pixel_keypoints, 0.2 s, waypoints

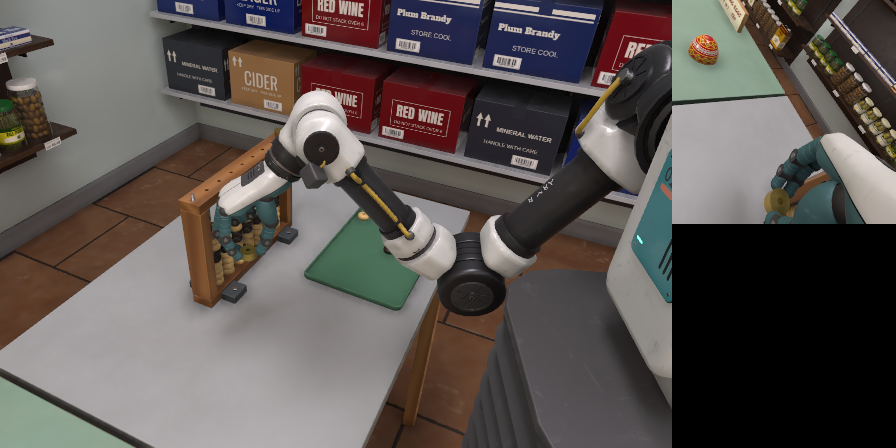R -133 37 781, -4 82 57, -99 6 -16, 19, tips 15 29 124, 23 63 126, 6 64 126, -10 43 56, -22 41 51. Base. Camera 650, 4 -82 -57

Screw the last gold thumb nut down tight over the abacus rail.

R396371463410481467394485466t501514496i499493498m500493497r500500500l501499501 B500500500
